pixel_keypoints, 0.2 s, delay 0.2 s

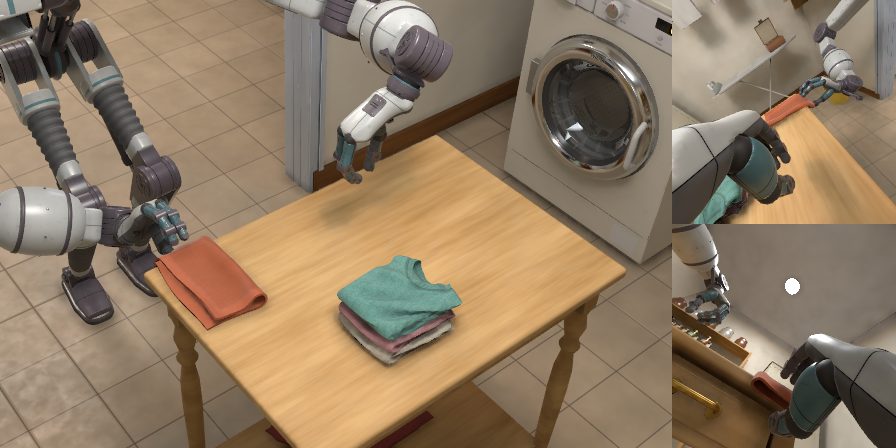R -309 49 1870, 61 60 -52, 9 -70 -71, 59, tips 21 18 153, 30 98 154, 6 98 155. L 48 -110 1836, -3 75 66, 79 -39 48, 20, tips 21 -38 153, 30 -79 154, 6 -79 154. Base. Camera 2073, 3 -75 -66

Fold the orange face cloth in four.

R315485496346561498345517495t500499500i500500500m500500500 L527338500533407501514420499t500500501i500500500m500500500 B500500500
